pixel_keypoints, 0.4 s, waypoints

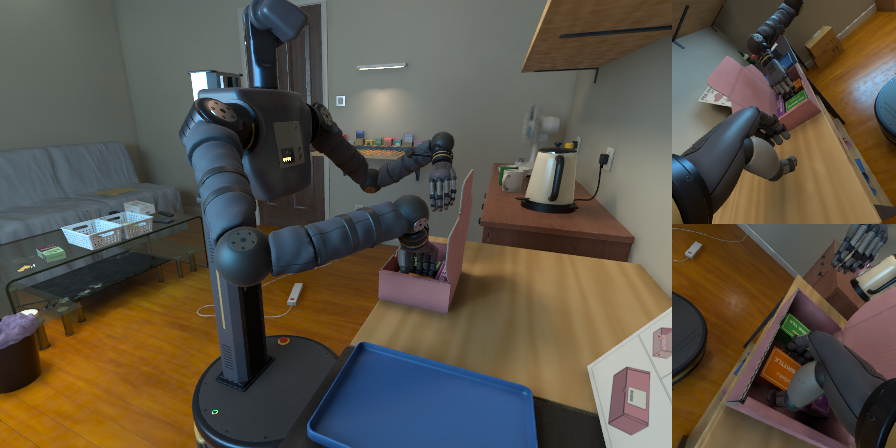R 173 135 812, 1 95 31, 44 -28 86, 60, tips 15 10 124, 21 85 125, 4 85 125, -13 85 122, -28 84 109. L 303 -53 1041, 4 99 12, 32 -12 94, 28, tips 15 -25 124, 21 -69 125, 4 -68 125, -12 -69 121, -27 -71 109. Base. Camera 1154, -1 -95 -31

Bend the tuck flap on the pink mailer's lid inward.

R575506496567590492577568500t500498500i500500500m500500500r500501500l500503500 L599412500599471504598473496t500500500i500500500r500500500l500500500 B500500500
